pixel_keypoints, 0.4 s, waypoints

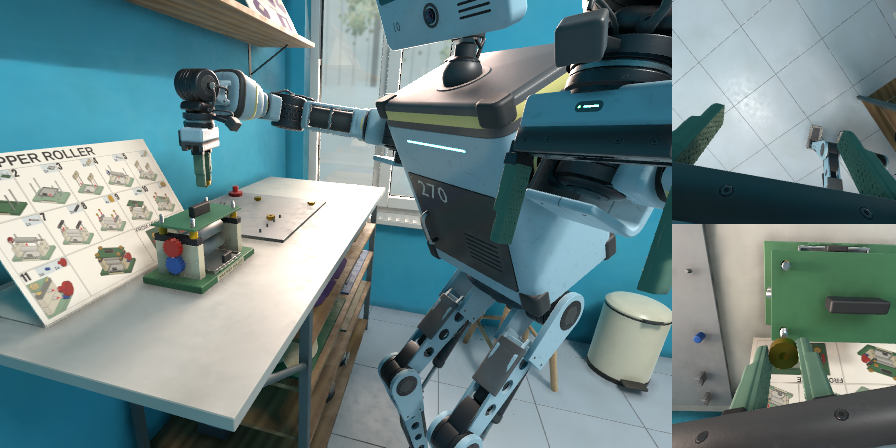R -312 -104 841, -5 95 32, -1 32 -95, 26. L 186 20 287, -18 97 16, -43 -23 88, 110. Base. Camera 370, 4 -95 -32

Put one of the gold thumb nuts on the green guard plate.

R365371508370446494368449524 L774308498 B500500500
